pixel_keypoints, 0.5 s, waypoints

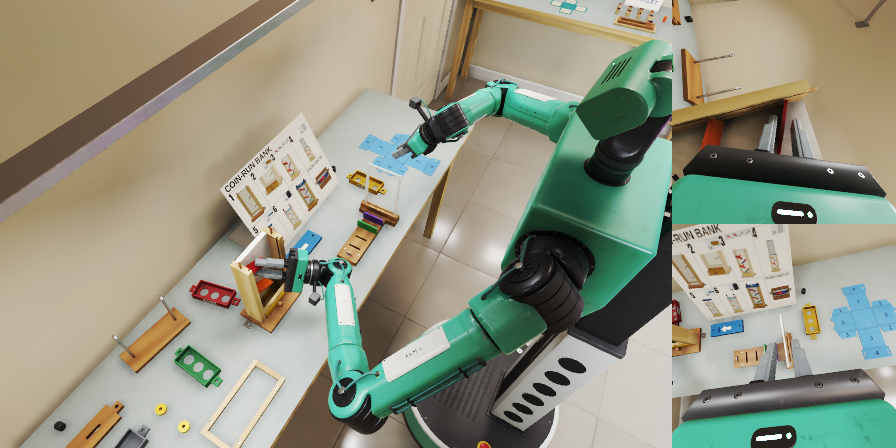R 186 -214 1256, -52 24 82, 53 -66 53, 22. L -199 112 1101, -97 -12 -21, 21 -85 -48, 21. Base. Camera 1936, -1 -63 -78

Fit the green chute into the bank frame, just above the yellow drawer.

R590366500 L493574495449557505448577503 B500500500
